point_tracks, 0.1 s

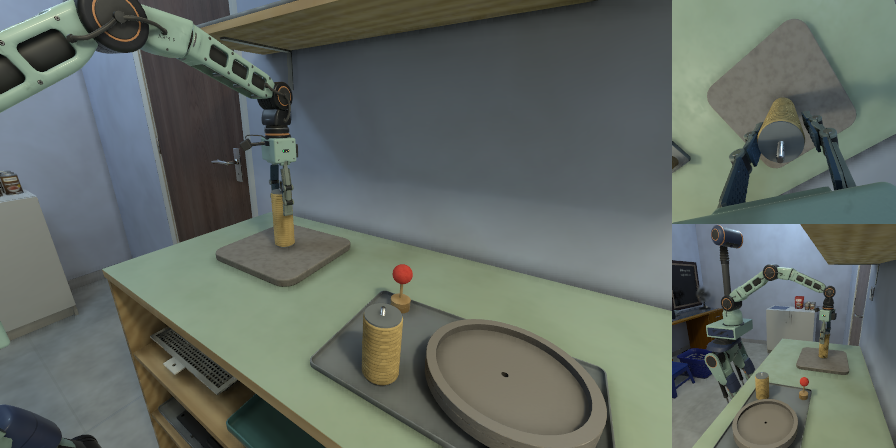R -152 -54 856, 0 94 34, -55 -28 79, 63. Base. Camera 1232, -1 -94 -35
0: (278.1, 160.5, 0.815)
1: (287.3, 207.3, 0.823)
2: (275.1, 200.4, 0.888)
base: (0.000, 0.000, 0.000)

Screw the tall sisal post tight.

0: (278.1, 160.4, 0.814)
1: (286.4, 206.4, 0.829)
2: (276.0, 201.0, 0.881)
